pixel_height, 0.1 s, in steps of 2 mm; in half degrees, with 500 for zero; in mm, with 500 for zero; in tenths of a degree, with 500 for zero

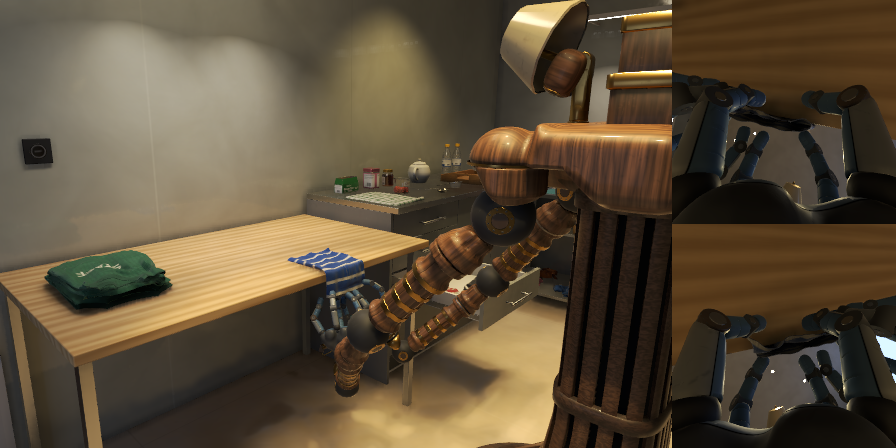R 71 622 1625, -62 -78 11, 6 -19 -98, 75, tips 0 -47 179, 48 0 179, 0 48 179, -48 0 179. L -3 621 1548, -14 -78 61, -98 19 3, 76, tips 0 47 179, 48 0 179, 0 -48 179, -48 0 179. Base. Camera 1319, 0 22 98, 100 0 0

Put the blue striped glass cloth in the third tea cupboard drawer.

R354288353500500500499t500500500i500500500m500499500r501500500 L334296354500500500500i499500500m500501500r501500500
